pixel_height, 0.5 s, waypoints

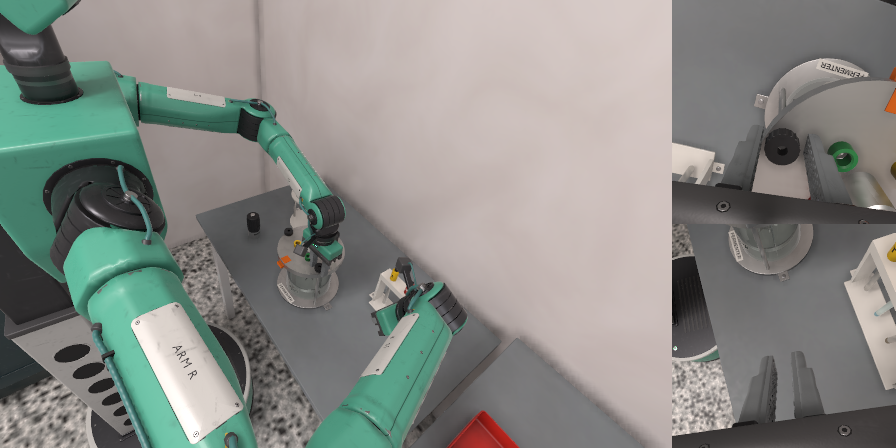R 174 622 388, -24 86 44, 88 0 48, 13. L 34 706 586, -1 100 0, -68 -1 73, 36. Base. Camera 895, 8 67 74, 99 -12 0

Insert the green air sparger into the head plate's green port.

R379315274 L318263204500395501500 B500500500
